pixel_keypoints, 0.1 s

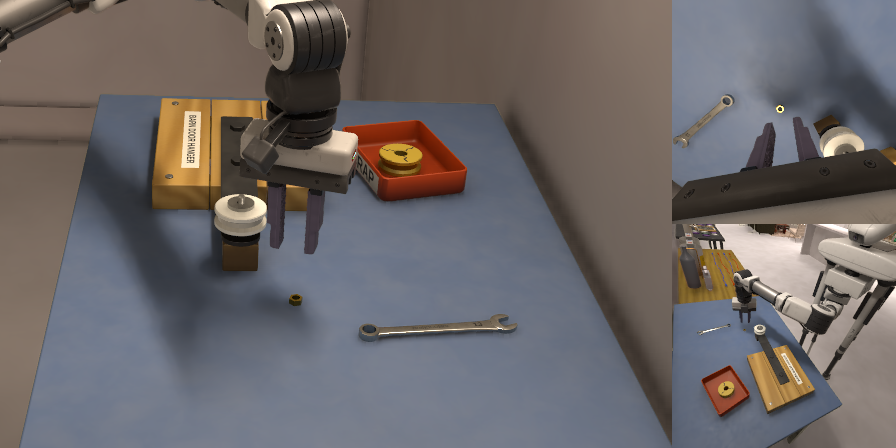R -44 14 1180, -7 86 50, -97 -17 15, 26. Base. Camera 679, 7 -87 -50

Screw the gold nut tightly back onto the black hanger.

R464414513481569512440558512 B500500500
